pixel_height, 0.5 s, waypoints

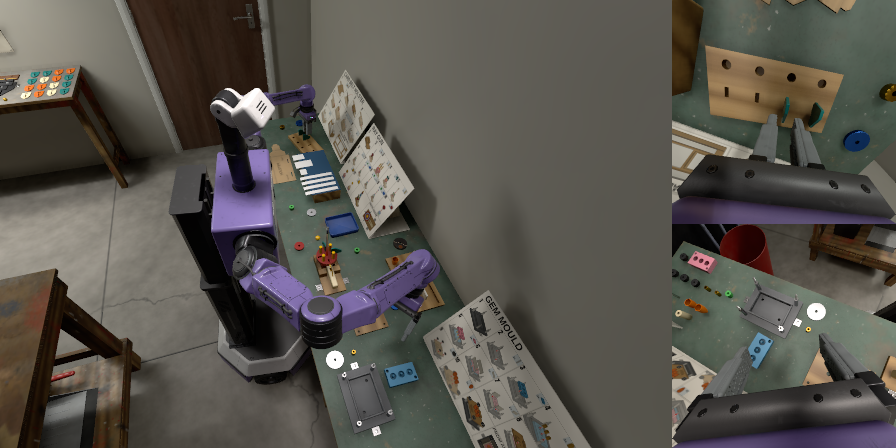R 195 966 406, -33 83 -45, -80 0 60, 94. L -104 1101 1509, 0 100 0, -54 0 84, 22. Base. Camera 1171, 3 78 63, 100 -4 0

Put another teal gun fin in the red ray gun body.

R389324205 L307133052500500499500 B500500500
